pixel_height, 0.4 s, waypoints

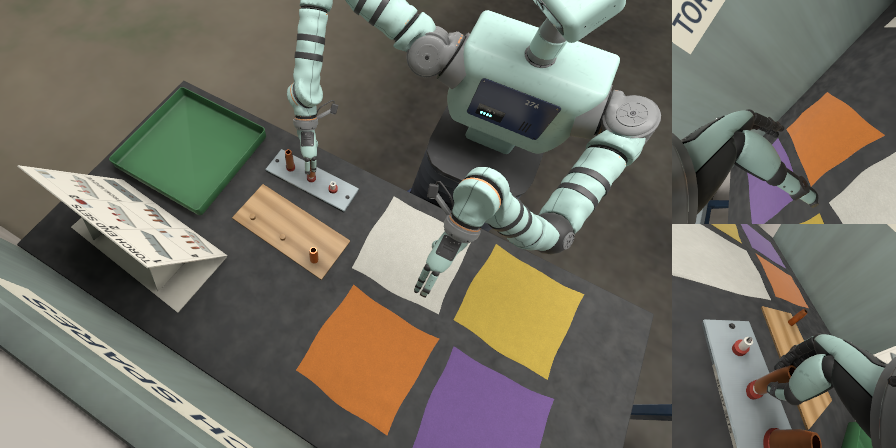R -52 942 629, 1 100 -2, 0 -2 -100, 17, tips 13 25 104, 18 54 105, 3 55 105. L 205 761 256, 0 100 0, 47 0 88, 81, tips 13 10 103, 18 -89 104, 3 -89 105. Base. Camera 1028, 2 91 42, 100 -2 0

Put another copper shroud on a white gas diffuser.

R311166076500500500485t501513496i499491497m501496498 L428269267500500500500
